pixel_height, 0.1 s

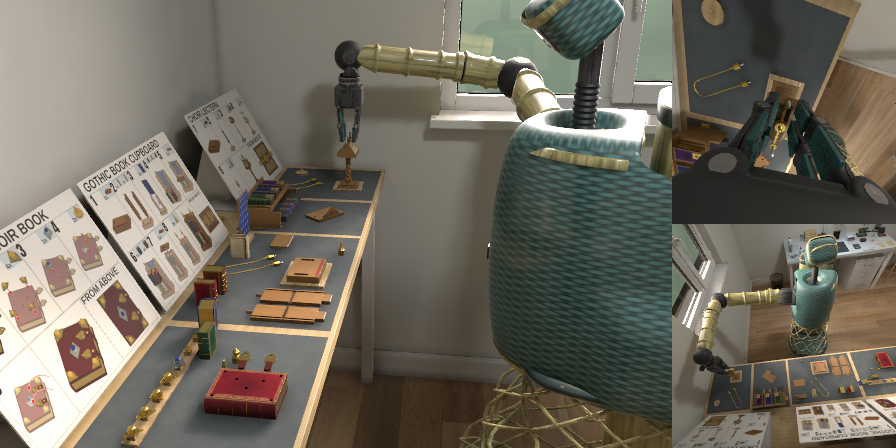R 34 497 2015, -1 100 0, 99 1 -17, 22. Base. Camera 658, 0 36 93, 100 1 0

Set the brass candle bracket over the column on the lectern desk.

R348134161500500500504 B500500500
